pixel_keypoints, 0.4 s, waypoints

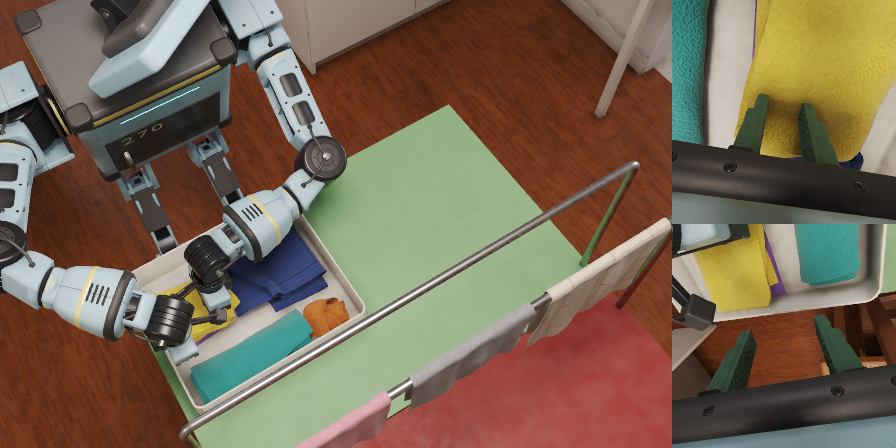R -309 227 1480, -14 31 94, 49 85 -21, 59. L -272 183 1669, -10 56 82, -50 -75 44, 30. Base. Camera 2372, -4 -49 -87

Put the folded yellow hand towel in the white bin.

L374584504371612503381639503 B500500500
